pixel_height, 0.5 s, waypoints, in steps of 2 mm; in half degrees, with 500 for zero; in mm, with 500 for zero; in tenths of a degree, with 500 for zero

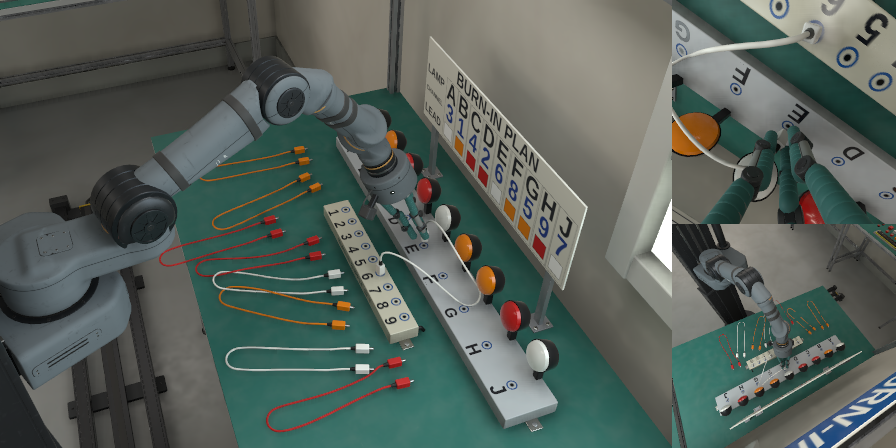R 158 1068 1125, 42 91 3, -90 42 -9, 17. Base. Camera 1945, -1 68 73, 100 2 0

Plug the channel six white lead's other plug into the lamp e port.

R418233434500500500491
